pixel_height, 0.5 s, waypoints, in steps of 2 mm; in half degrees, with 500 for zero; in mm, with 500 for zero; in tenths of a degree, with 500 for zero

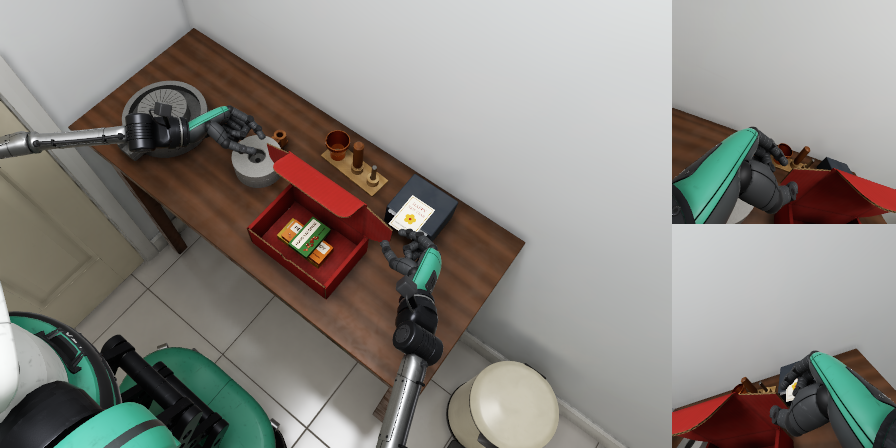R 113 869 393, -51 43 74, 82 -2 57, 14, tips 15 27 125, 15 67 126, 6 43 75, -10 40 66, -21 39 60. L -167 871 616, 84 42 -34, -37 0 -93, 14, tips 15 -26 124, 15 -67 125, 7 -44 74, -10 -40 66, -21 -39 60. Base. Camera 1882, 0 90 44, 100 0 0

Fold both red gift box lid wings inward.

R387232501500500500492t500505499i501494500m500500500r500500500l499501499 L265147500500500500496t500497499i500503499m500500500r500500500l499500499 B500500500
